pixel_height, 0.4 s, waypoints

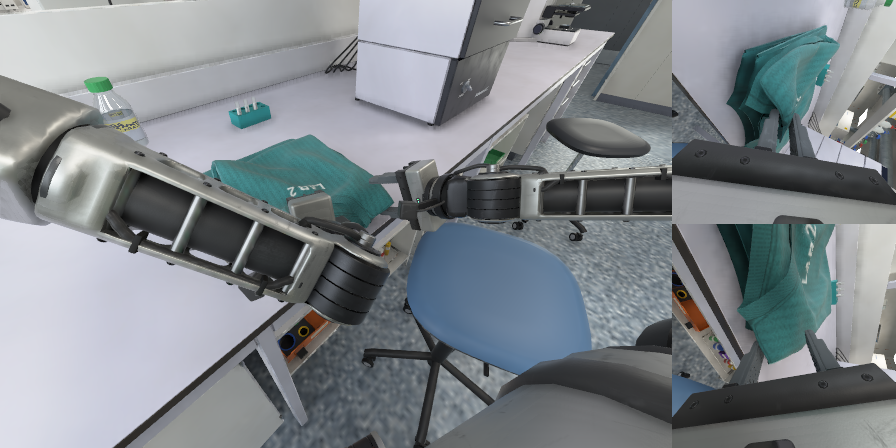R 90 329 412, -58 50 64, -36 -87 35, 58. L -52 292 302, -29 47 83, -18 -88 44, 16. Base. Head -24 45. Camera 389, 0 70 71, 100 0 0

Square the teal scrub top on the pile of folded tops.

R380191068500501500493 L304223098502500501500 B500500500
